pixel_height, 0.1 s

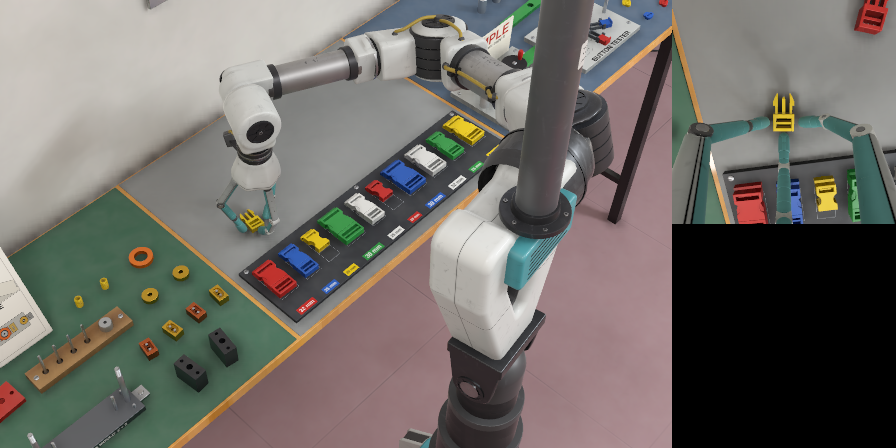R -163 1348 1159, -4 100 6, 99 3 13, 30, tips 0 -29 200, 25 14 200, -6 3 200. Camera 1362, -1 76 65, 100 1 0

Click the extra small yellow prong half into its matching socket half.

R258225014500500500498t500504500i496498500m500500500
